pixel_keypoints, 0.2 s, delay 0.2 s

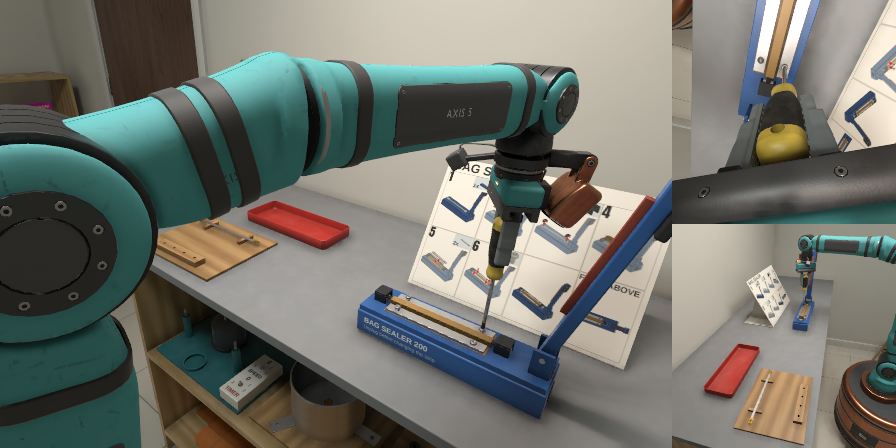R 250 41 632, -3 91 42, 15 -41 90, 31. Base. Camera 518, 2 -91 -42

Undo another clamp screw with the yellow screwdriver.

R677427503668542530654536475 B500500500
